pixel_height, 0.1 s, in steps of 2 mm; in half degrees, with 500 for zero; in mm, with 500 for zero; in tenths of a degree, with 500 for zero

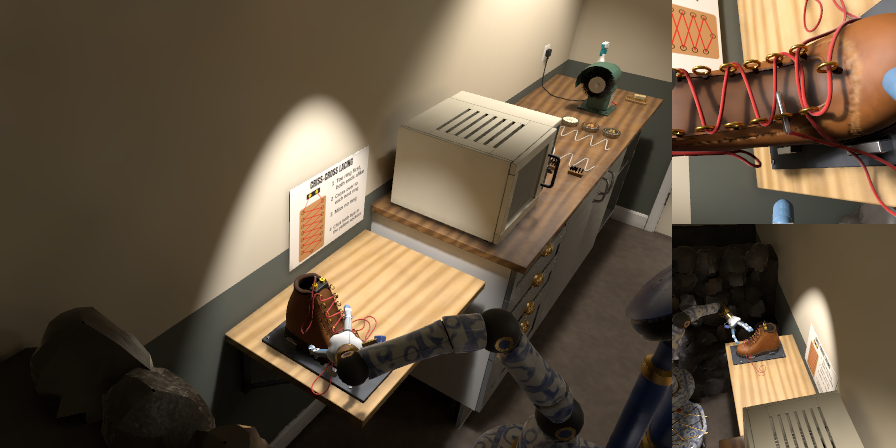R 64 1099 1141, -8 49 87, -17 85 -50, 142, tips 0 -82 146, 67 39 147, -68 39 146. Base. Camera 2038, 3 54 84, 100 -5 0

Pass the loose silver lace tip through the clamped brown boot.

R340339470508493486500t500499500i500500500m500500500 B500500500
